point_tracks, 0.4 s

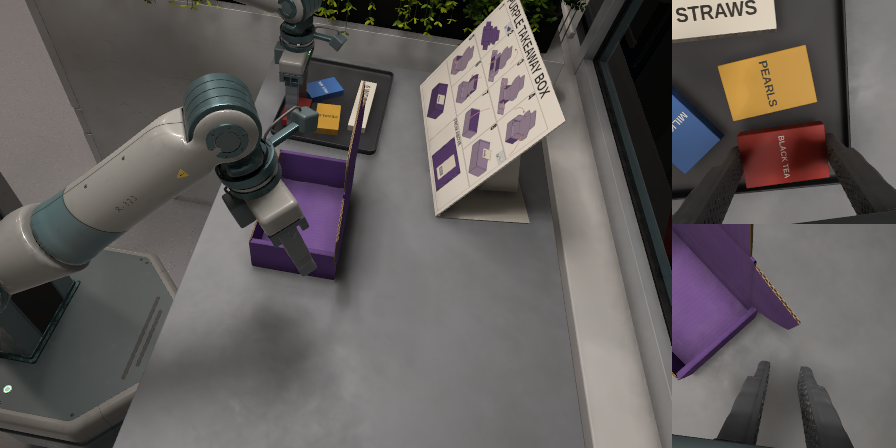R -51 45 701, 25 59 77, 48 62 -62, 30. L -88 -258 1125, -7 61 79, -16 77 -62, 83. Base. Camera 1565, 7 -61 -79
0: (268.8, 202.5, 0.608)
1: (290.8, 243.6, 0.716)
2: (306.5, 267.1, 0.685)
10: (296.5, 63.2, 1.031)
11: (291.0, 124.0, 1.093)
12: (300.7, 95.1, 1.157)
base: (0.000, 0.000, 0.000)

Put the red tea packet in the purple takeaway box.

0: (268.7, 202.4, 0.608)
1: (290.8, 243.5, 0.716)
2: (306.5, 267.0, 0.685)
10: (296.7, 42.7, 0.993)
11: (291.1, 106.6, 1.056)
12: (301.0, 78.2, 1.119)
